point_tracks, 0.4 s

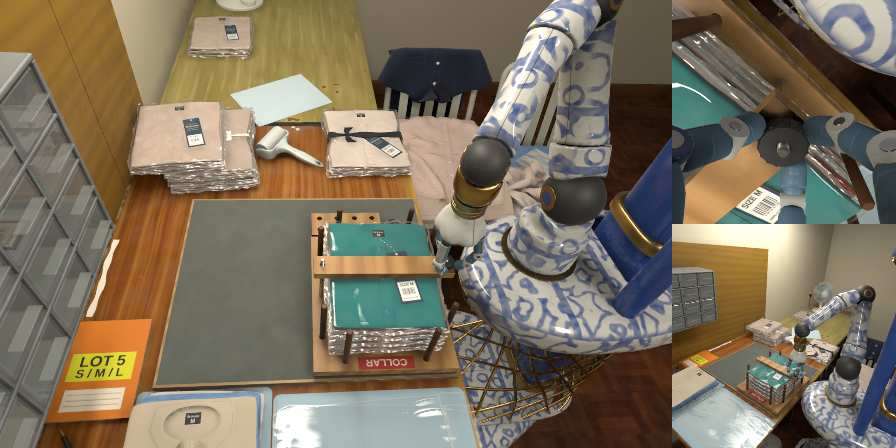R 221 71 886, -5 66 75, 28 73 -63, 27, tips 0 -22 146, 16 13 147, -15 17 146. Base. Camera 856, 5 -67 -74
0: (462.1, 218.3, 0.797)
1: (441.0, 249.8, 0.901)
2: (451.5, 268.4, 0.871)
3: (0.000, -0.022, 0.146)
4: (0.016, 0.013, 0.147)
5: (-0.015, 0.017, 0.146)
base: (0.000, 0.000, 0.000)

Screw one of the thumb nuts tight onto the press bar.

0: (462.2, 218.1, 0.797)
1: (439.2, 246.2, 0.907)
2: (453.6, 272.0, 0.866)
3: (0.000, -0.033, 0.147)
4: (0.027, 0.018, 0.146)
5: (-0.027, 0.018, 0.146)
